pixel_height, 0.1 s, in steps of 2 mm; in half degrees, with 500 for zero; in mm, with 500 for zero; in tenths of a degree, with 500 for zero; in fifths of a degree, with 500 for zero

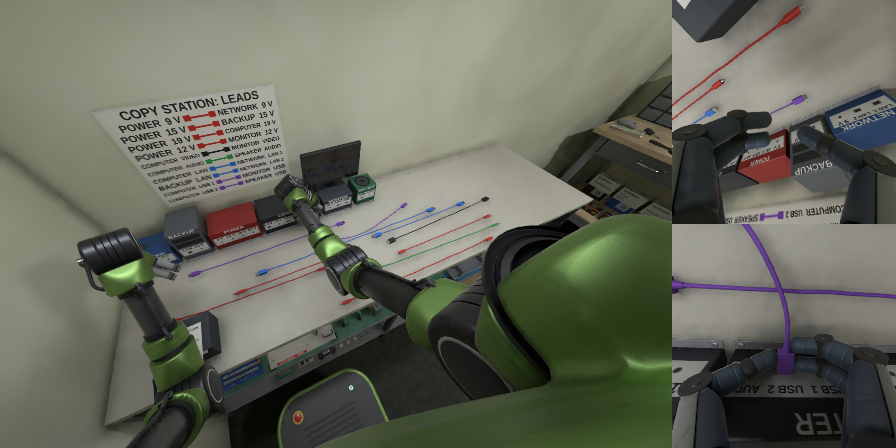R -114 721 624, -8 99 8, -84 -2 -54, 12, tips 0 -14 128, 12 14 130, -12 15 131. L -489 583 309, 5 97 24, -97 -1 23, 25, tips 0 22 130, 12 -20 131, -12 -20 131. Base. Head -24 50. Camera 1601, 0 77 64, 100 0 0

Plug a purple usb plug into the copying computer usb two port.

R308219440500500500509t500494502i500505501m500503500 L193257499495529505501t500500500i500500500m500500500
